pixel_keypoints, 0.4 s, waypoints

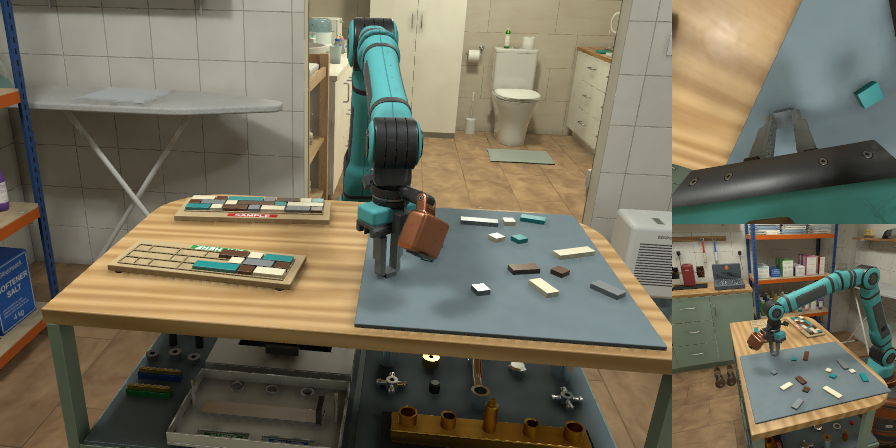R 92 74 1086, -2 93 37, 81 -20 54, 24. Camera 492, 2 -93 -37

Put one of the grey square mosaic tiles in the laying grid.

R544445493537543500545538489
